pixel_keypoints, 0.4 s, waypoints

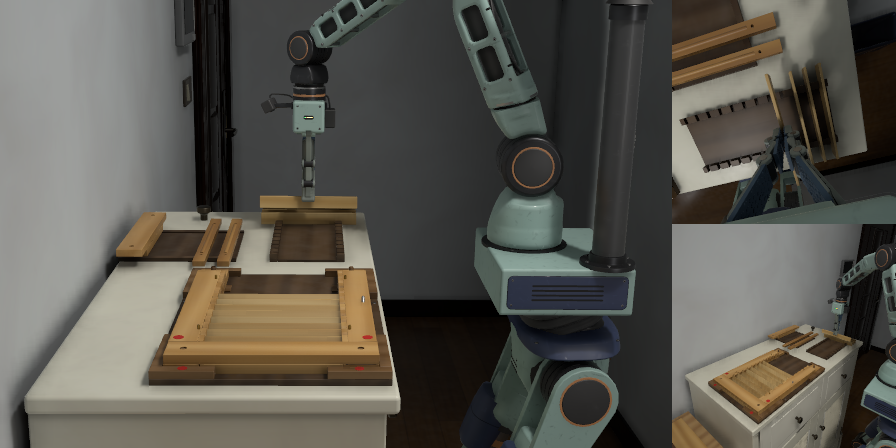R -55 -65 1874, -2 97 23, -1 -23 97, 4. Base. Camera 480, 1 -97 -25

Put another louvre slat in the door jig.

R463369431462467415463468413 B500500500
